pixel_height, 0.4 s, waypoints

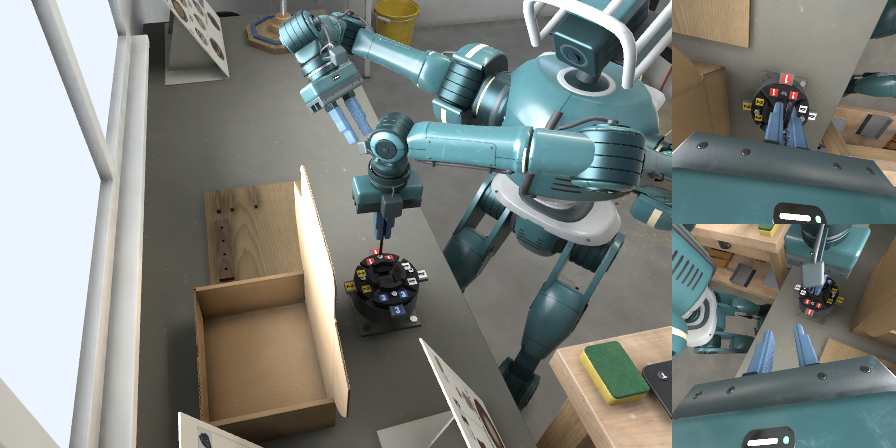R 52 601 832, 53 70 -48, -68 0 -74, 28. L 97 707 679, 0 100 -1, 99 0 17, 5. Base. Camera 878, 1 71 70, 100 -2 0

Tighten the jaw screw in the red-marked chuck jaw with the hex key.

R357132277 L382230172500432500495
